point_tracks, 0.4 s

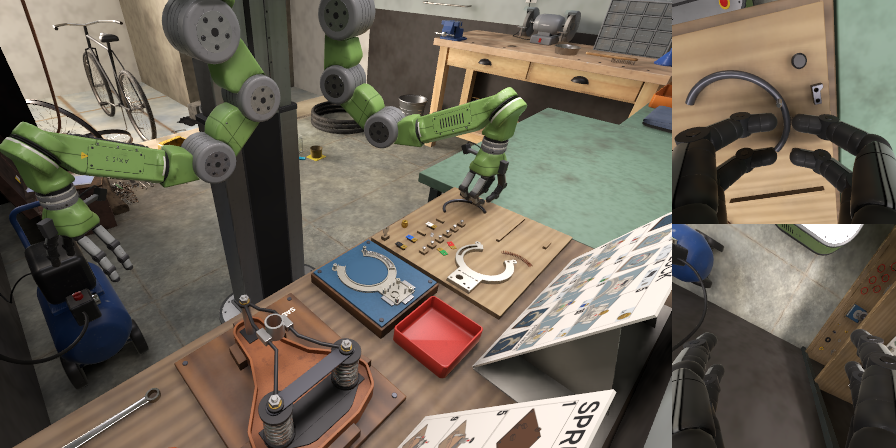R -507 81 774, -1 81 58, 96 17 -22, 126, tips 18 -74 147, 18 74 147, -18 74 147, -18 -74 147. L 389 -63 1014, -1 81 58, 86 -29 42, 12, tips 18 14 130, 18 -14 131, -18 -14 130, -18 14 130. Base. Camera 1365, 1 -82 -58
0: (66.7, 214.1, 0.704)
1: (62.1, 255.2, 0.790)
2: (119.5, 269.1, 0.757)
3: (0.018, -0.074, 0.147)
4: (0.018, 0.074, 0.147)
5: (-0.018, 0.074, 0.147)
6: (-0.018, -0.074, 0.147)
10: (489.1, 159.4, 0.944)
11: (482.2, 198.3, 1.020)
12: (474.0, 201.3, 1.007)
13: (0.018, 0.014, 0.130)
14: (0.018, -0.014, 0.131)
15: (-0.018, -0.014, 0.130)
16: (-0.018, 0.014, 0.130)
base: (0.000, 0.000, 0.000)

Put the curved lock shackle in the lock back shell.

0: (66.7, 214.0, 0.704)
1: (62.2, 255.1, 0.790)
2: (119.6, 269.0, 0.758)
10: (489.1, 161.4, 0.948)
11: (482.7, 199.7, 1.026)
12: (472.7, 203.2, 1.010)
13: (0.018, 0.017, 0.130)
14: (0.018, -0.017, 0.131)
15: (-0.018, -0.017, 0.130)
16: (-0.018, 0.018, 0.130)
